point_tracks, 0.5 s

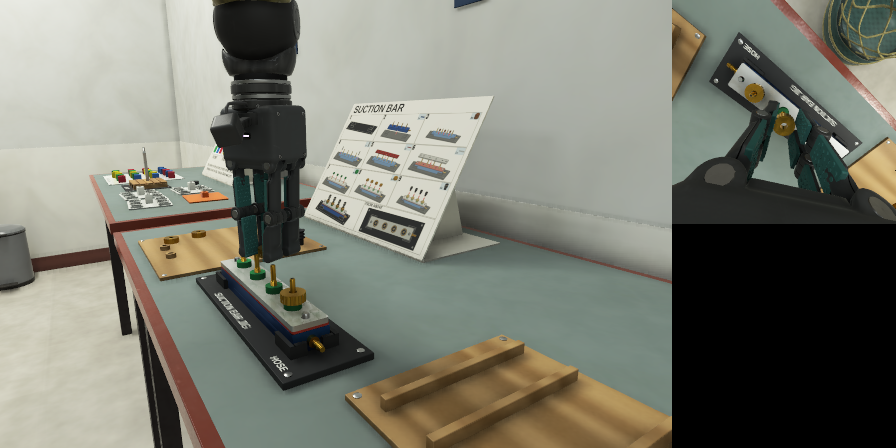R -76 18 510, 2 97 23, -81 -12 58, 24. Camera 1019, -2 -97 -24
0: (262.7, 131.4, 0.482)
1: (282.8, 241.2, 0.497)
2: (254.8, 235.7, 0.523)

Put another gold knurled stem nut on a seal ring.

0: (263.7, 135.9, 0.484)
1: (275.9, 243.6, 0.505)
2: (263.0, 241.0, 0.517)
